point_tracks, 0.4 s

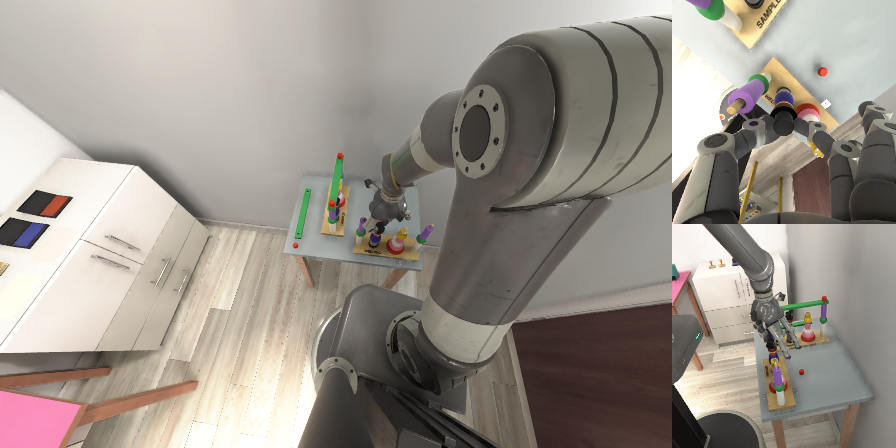R 155 2 783, 0 48 88, 83 -48 26, 23, tips 0 -25 176, 30 104 172, 0 21 177, -30 104 172. Camera 872, 0 -48 -88
0: (386.1, 204.8, 0.678)
1: (374.4, 226.7, 0.778)
2: (384.0, 220.8, 0.789)
3: (0.000, -0.025, 0.176)
4: (0.030, 0.104, 0.172)
5: (0.000, 0.021, 0.177)
6: (-0.030, 0.104, 0.172)

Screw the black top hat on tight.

0: (386.0, 204.7, 0.678)
1: (376.6, 229.1, 0.773)
2: (381.6, 218.2, 0.794)
3: (0.000, -0.028, 0.176)
4: (0.030, 0.108, 0.170)
5: (0.000, 0.024, 0.177)
6: (-0.030, 0.108, 0.170)
